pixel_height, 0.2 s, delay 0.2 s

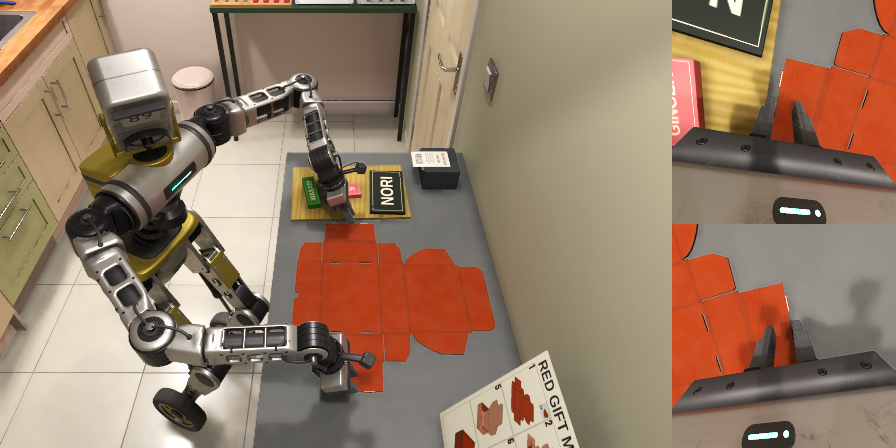R 36 1012 517, 38 92 9, -1 10 -99, 24. L 42 1014 1025, 37 92 -8, -1 -8 -100, 24. Base. Camera 1053, 0 71 70, 100 0 0

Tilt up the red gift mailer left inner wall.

R352384018500500500500 L349221018506500500500 B500500500
